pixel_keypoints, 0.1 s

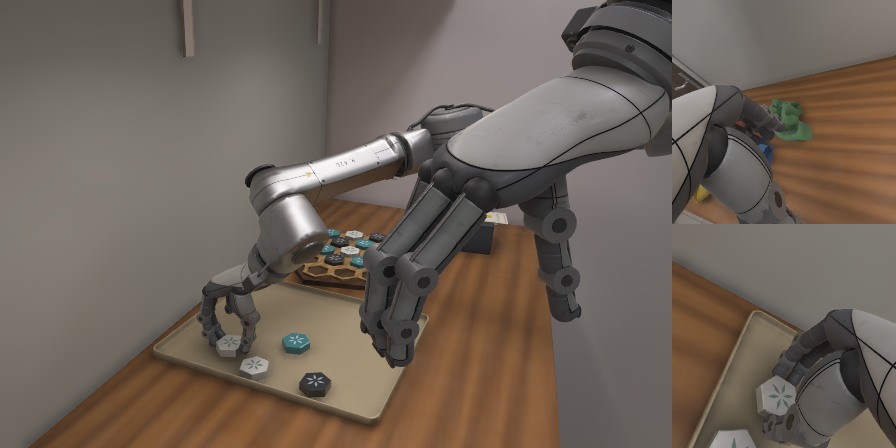R -166 183 860, -5 93 35, -86 -22 47, 37, tips 14 24 134, 26 77 135, 7 78 135, -11 44 68. L 84 51 333, -4 93 36, 95 -8 31, 104, tips 9 10 133, 25 -112 135, 6 -113 135, -11 -113 131. Base. Camera 514, 4 -93 -36

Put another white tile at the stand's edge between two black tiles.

R393551499406661503385648496t500506499i499496499m500497499r500500498 L667327500 B500500500
